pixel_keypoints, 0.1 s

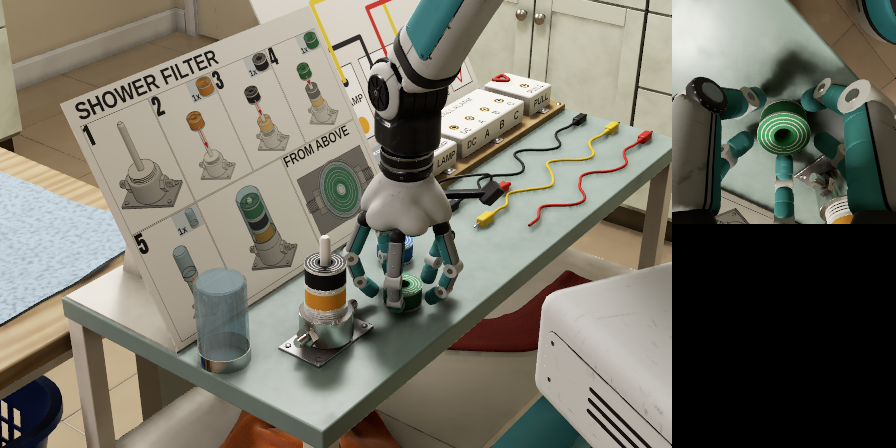R 81 71 1322, 1 88 48, -77 31 -55, 59, tips 0 -38 147, 35 -11 146, 22 30 146, -22 31 147, -36 -12 146. Camera 730, -1 -87 -49

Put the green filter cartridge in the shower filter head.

R569458501592573502541609500t500501500i500500500m500500500r500500500l500500500
